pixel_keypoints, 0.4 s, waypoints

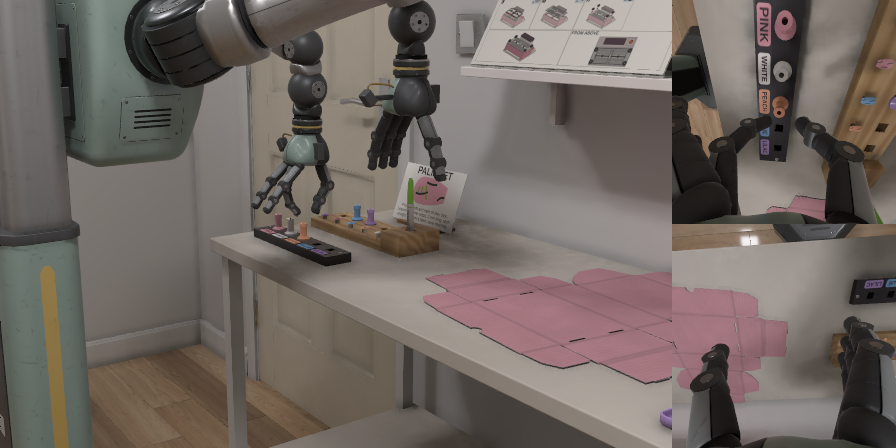R 124 -98 1449, 1 97 23, -57 -19 80, 126, tips 0 -75 145, 23 74 147, 0 74 147, -23 74 147. L -59 -35 1730, -2 98 21, 84 -10 54, 26, tips 0 22 145, 23 -101 130, 0 -21 147, -23 -100 131. Base. Camera 448, -1 -97 -23

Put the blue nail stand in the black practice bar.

R573304500t500500500i500500500m500500500r500500500 L512366570522447570503451569t500500500i500499499m500500500r500498499 B500500500
